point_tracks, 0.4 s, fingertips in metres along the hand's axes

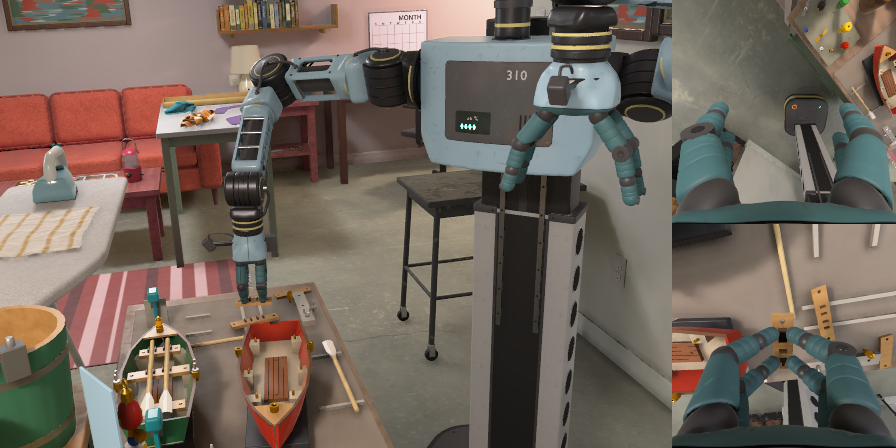R -165 141 1353, 4 95 32, -7 -32 95, 6, tips 19 -13 130, 19 10 130, -19 10 130, -19 -12 130. L 263 -47 752, 4 95 32, -84 -14 52, 112, tips 19 66 131, 19 -66 131, -19 -66 131, -19 66 131. Base. Camera 678, -4 -95 -32
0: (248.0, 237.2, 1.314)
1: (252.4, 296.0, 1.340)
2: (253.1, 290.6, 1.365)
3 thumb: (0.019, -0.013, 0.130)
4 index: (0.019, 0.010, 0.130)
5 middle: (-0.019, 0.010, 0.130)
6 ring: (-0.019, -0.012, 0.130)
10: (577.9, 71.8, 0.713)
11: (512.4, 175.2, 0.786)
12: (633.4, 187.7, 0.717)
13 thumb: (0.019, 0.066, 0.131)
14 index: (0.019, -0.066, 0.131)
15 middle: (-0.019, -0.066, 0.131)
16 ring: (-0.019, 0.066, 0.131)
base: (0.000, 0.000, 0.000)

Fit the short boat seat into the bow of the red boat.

0: (251.7, 246.2, 1.203)
1: (256.7, 309.5, 1.232)
2: (257.2, 304.8, 1.251)
3 thumb: (0.019, -0.001, 0.125)
4 index: (0.019, -0.008, 0.121)
5 middle: (-0.019, -0.008, 0.121)
6 ring: (-0.019, 0.007, 0.121)
10: (578.3, 71.8, 0.713)
11: (512.5, 175.2, 0.786)
12: (633.5, 187.9, 0.717)
